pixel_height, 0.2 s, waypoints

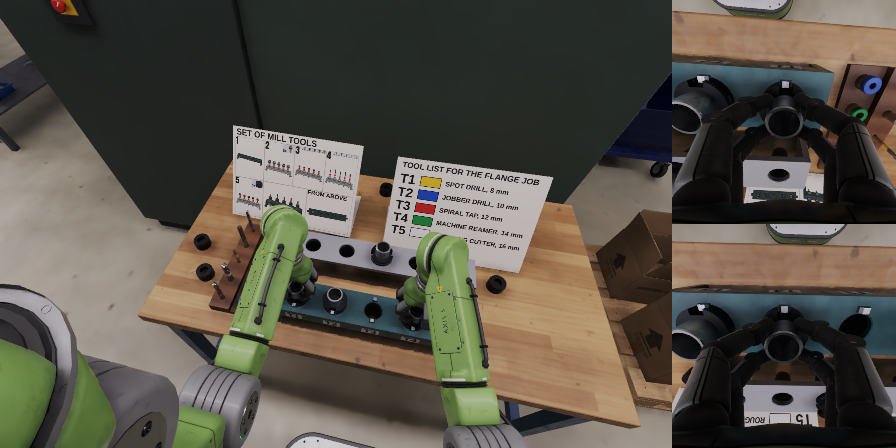R 193 749 318, 0 100 0, -99 0 16, 19, tips 20 -18 146, 18 18 146, -18 18 146, -18 -19 146. L -100 749 381, 0 100 0, -99 0 17, 20, tips 20 17 146, 18 -19 146, -18 -18 147, -18 18 146. Base. Camera 883, 0 79 62, 100 0 0

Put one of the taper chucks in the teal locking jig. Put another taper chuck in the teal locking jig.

R415312133500500500513t499492500i500509500m500509500r500492500 L295288132500500500512t499509500i500492500m500491500r500508500 B500500500
